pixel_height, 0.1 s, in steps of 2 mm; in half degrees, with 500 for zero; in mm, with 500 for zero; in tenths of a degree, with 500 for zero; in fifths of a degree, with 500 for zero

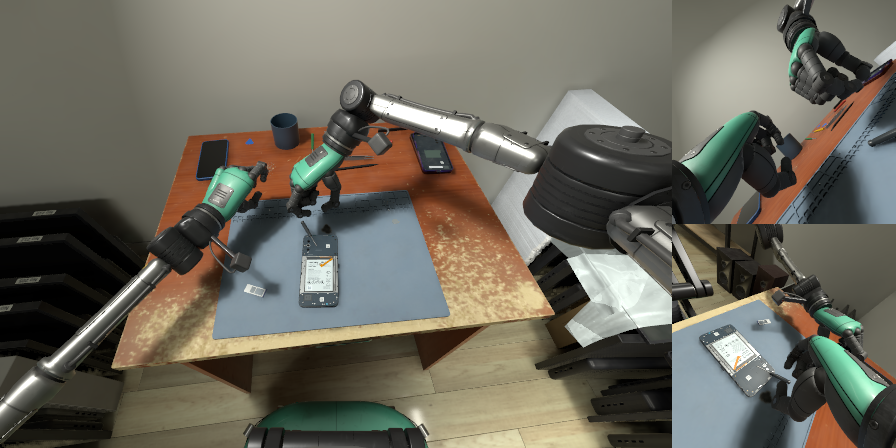R -39 435 353, 4 98 -20, -93 -4 -37, 10, tips 17 29 106, 18 65 108, 6 43 74, -10 40 66, -22 39 60. L -159 433 430, 24 63 73, -37 76 -53, 10, tips 17 -29 107, 18 -65 108, 7 -44 74, -10 -41 65, -21 -40 59. Base. Head 0 44. Camera 1258, 0 80 60, 100 0 0

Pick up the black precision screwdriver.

R310220402504493499501t500500500i500500500m500500500r500500500l500500500 L261185412500500500499i500500500m500500500r500500500l500500500 B500500500 E500500
